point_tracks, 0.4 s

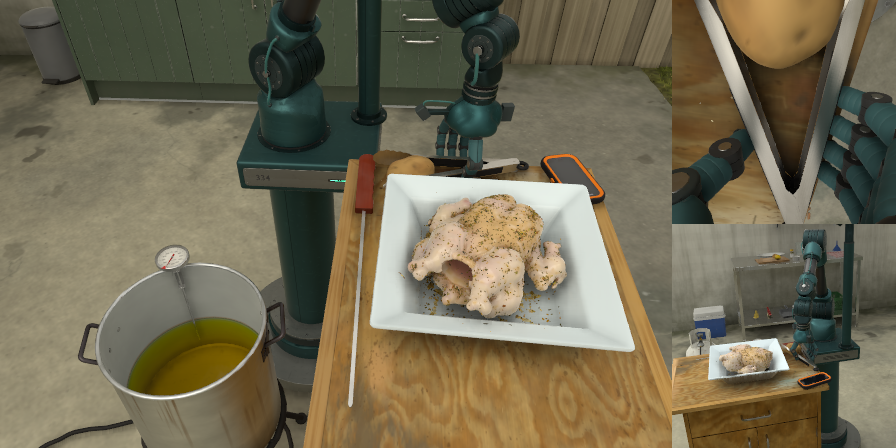R 246 -114 1072, -3 74 67, -8 -67 74, 51, tips 0 -31 144, 35 43 147, 12 40 147, -12 37 146, -35 34 146. Camera 1534, -3 -74 -67
0: (474.3, 109.2, 0.992)
1: (466.9, 175.0, 1.046)
2: (457.7, 153.3, 1.099)
3: (0.000, -0.031, 0.144)
4: (0.035, 0.043, 0.147)
5: (0.012, 0.040, 0.147)
6: (-0.012, 0.037, 0.146)
7: (-0.035, 0.034, 0.146)

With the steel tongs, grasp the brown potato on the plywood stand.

0: (478.3, 107.8, 0.992)
1: (469.6, 171.2, 1.051)
2: (462.2, 154.3, 1.092)
3: (0.000, -0.007, 0.136)
4: (0.035, 0.032, 0.146)
5: (0.012, 0.029, 0.145)
6: (-0.012, 0.025, 0.144)
7: (-0.035, 0.024, 0.144)
